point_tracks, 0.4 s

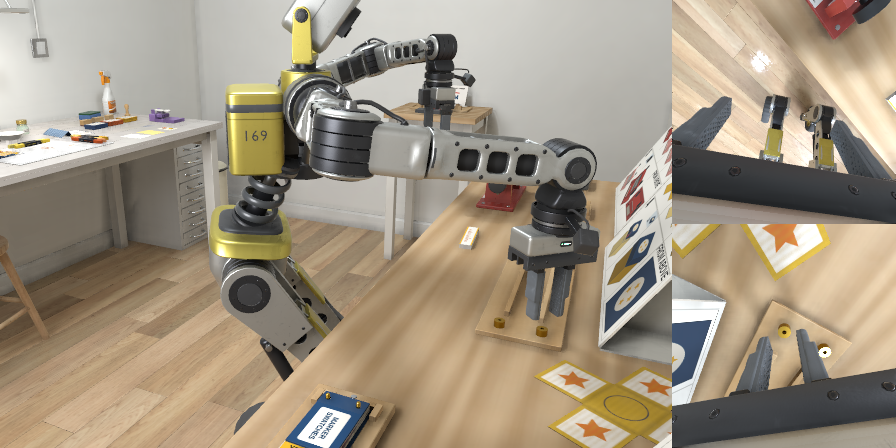R 297 119 836, -1 95 33, -95 9 -28, 28. L 245 -217 1448, -1 95 33, 16 32 -93, 110. Base. Camera 435, 1 -94 -33
0: (554.9, 227.4, 0.797)
1: (558.5, 304.8, 0.843)
2: (529.5, 309.3, 0.829)
10: (437.6, 85.1, 1.409)
11: (443.3, 140.0, 1.387)
12: (426.4, 130.2, 1.509)
base: (0.000, 0.000, 0.000)

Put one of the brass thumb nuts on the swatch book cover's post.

0: (553.2, 239.3, 0.802)
1: (557.0, 315.5, 0.848)
2: (528.1, 320.2, 0.835)
